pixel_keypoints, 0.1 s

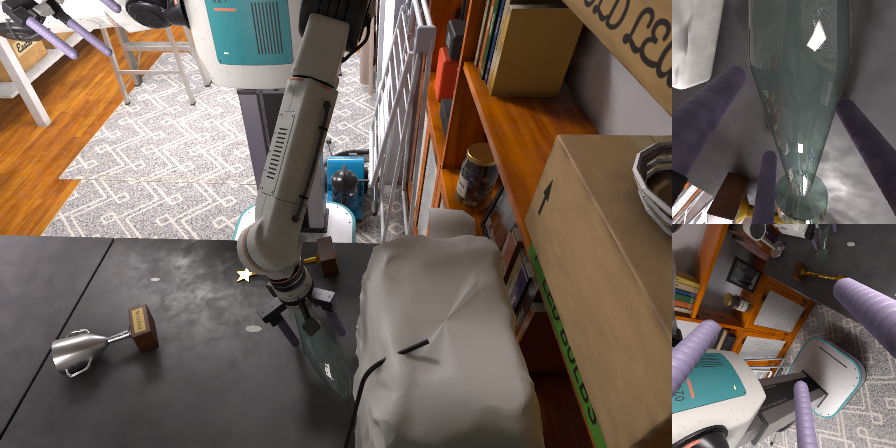R -445 -350 822, 77 60 22, -37 69 -62, 116. L -37 200 873, 29 68 67, -79 56 -23, 93. Camera 1526, -2 -72 -70

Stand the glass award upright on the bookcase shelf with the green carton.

R205153500287199500236245500 L460598502462671505499628499
